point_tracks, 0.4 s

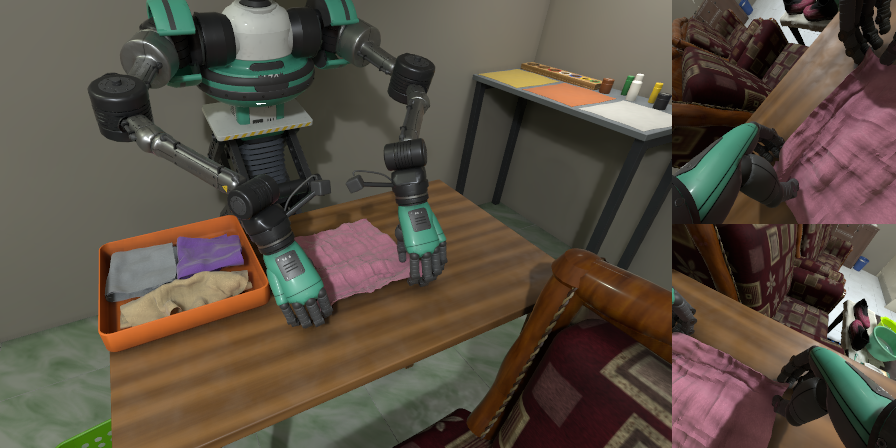R -34 139 708, 16 61 78, 45 66 -61, 19, tips 15 32 123, 21 66 125, 4 65 125, -13 63 122, -27 65 109. L 142 85 798, 1 67 74, -29 -71 65, 41, tips 15 -21 124, 21 -76 125, 4 -78 125, -12 -77 122, -28 -79 109. Base. Camera 541, 1 -83 -56
0: (300.2, 266.6, 0.614)
1: (311.2, 294.2, 0.719)
2: (320.5, 311.5, 0.696)
3: (0.015, 0.032, 0.123)
4: (0.021, 0.066, 0.125)
5: (0.004, 0.065, 0.125)
6: (-0.013, 0.063, 0.122)
7: (-0.027, 0.065, 0.109)
10: (415.5, 225.4, 0.709)
11: (401.0, 254.5, 0.817)
12: (413.6, 278.6, 0.778)
13: (0.015, -0.021, 0.124)
14: (0.021, -0.076, 0.125)
15: (0.004, -0.078, 0.125)
16: (-0.012, -0.077, 0.122)
17: (-0.028, -0.079, 0.109)
base: (0.000, 0.000, 0.000)

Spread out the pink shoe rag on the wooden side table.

0: (300.5, 267.5, 0.613)
1: (311.8, 295.6, 0.717)
2: (320.4, 311.7, 0.696)
3: (0.015, 0.031, 0.124)
4: (0.021, 0.062, 0.126)
5: (0.004, 0.062, 0.125)
6: (-0.013, 0.062, 0.122)
7: (-0.027, 0.064, 0.109)
10: (417.1, 228.4, 0.705)
11: (402.9, 258.1, 0.812)
12: (414.5, 280.6, 0.776)
13: (0.015, -0.025, 0.124)
14: (0.021, -0.072, 0.125)
15: (0.004, -0.075, 0.125)
16: (-0.013, -0.071, 0.122)
17: (-0.028, -0.073, 0.109)
